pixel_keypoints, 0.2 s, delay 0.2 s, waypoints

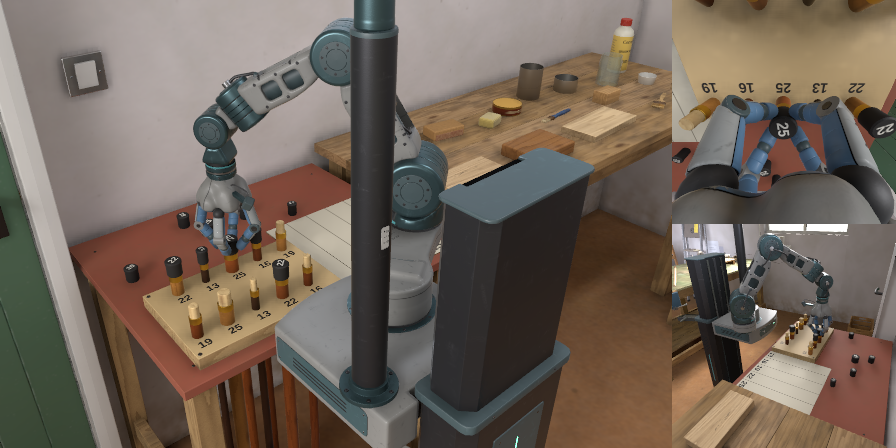R -225 38 1359, 0 86 52, -99 -6 10, 28, tips 0 -24 156, 23 0 157, 0 23 157, -24 0 156. Base. Camera 827, -2 -86 -51

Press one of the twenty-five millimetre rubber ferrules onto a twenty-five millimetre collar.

R387449499405525499380522500t500497500i503500500m500503500r497500500 B500500500
